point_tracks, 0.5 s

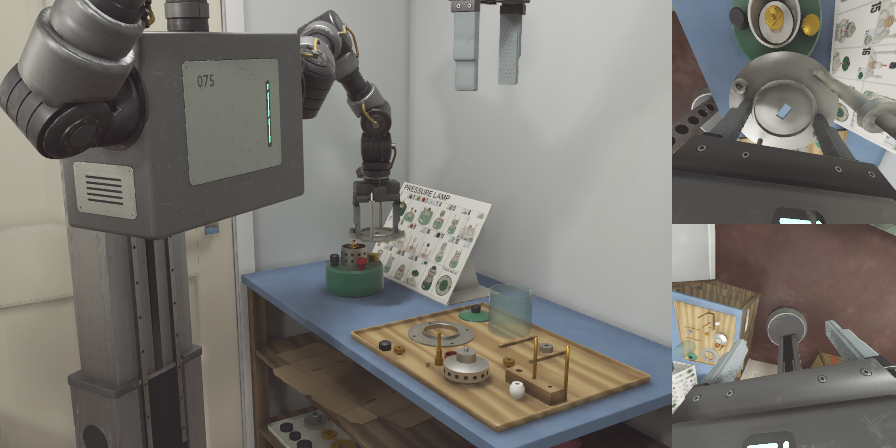R 158 -154 770, 2 97 23, -53 21 -82, 110. L 103 12 1876, 2 97 23, 99 -6 16, 86. Base. Camera 639, -2 -97 -23
0: (491.5, -47.9, 0.742)
1: (508.7, 72.1, 0.823)
2: (463.7, 77.5, 0.716)
10: (375.4, 180.7, 1.849)
11: (396.1, 226.4, 1.885)
12: (355.1, 228.8, 1.868)
base: (0.000, 0.000, 0.000)

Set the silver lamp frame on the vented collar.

0: (491.9, -47.7, 0.742)
1: (509.0, 72.3, 0.823)
2: (464.1, 77.7, 0.716)
10: (355.6, 180.0, 1.912)
11: (374.1, 225.3, 1.938)
12: (337.4, 225.2, 1.943)
